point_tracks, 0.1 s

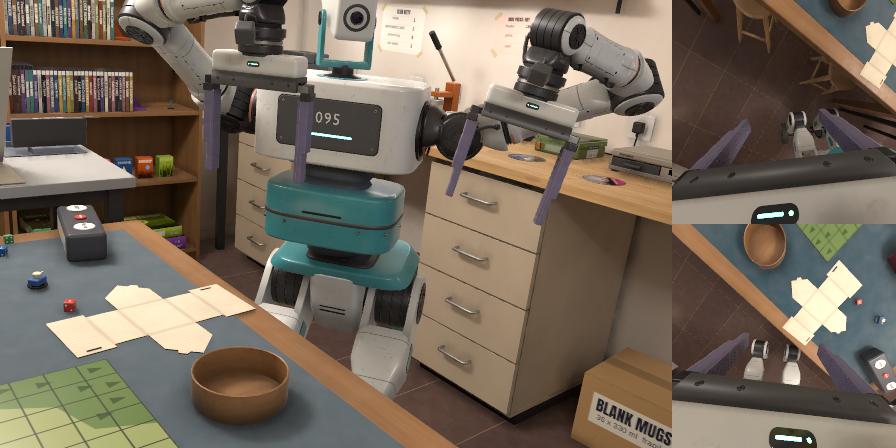R -120 -84 974, -8 95 30, -95 -16 25, 128. L 243 -34 996, -28 92 26, -94 -32 11, 128. Base. Camera 459, 8 -95 -30
0: (258.0, 84.9, 0.938)
1: (301.0, 173.6, 0.955)
2: (209.2, 159.8, 0.992)
10: (522.2, 125.1, 0.965)
11: (447.6, 185.9, 1.004)
12: (541.7, 216.2, 0.989)
base: (0.000, 0.000, 0.000)

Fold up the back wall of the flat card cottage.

0: (258.1, 85.0, 0.938)
1: (301.0, 173.7, 0.955)
2: (209.2, 159.9, 0.992)
10: (534.4, 130.8, 0.962)
11: (453.7, 184.9, 0.996)
12: (544.4, 223.7, 0.987)
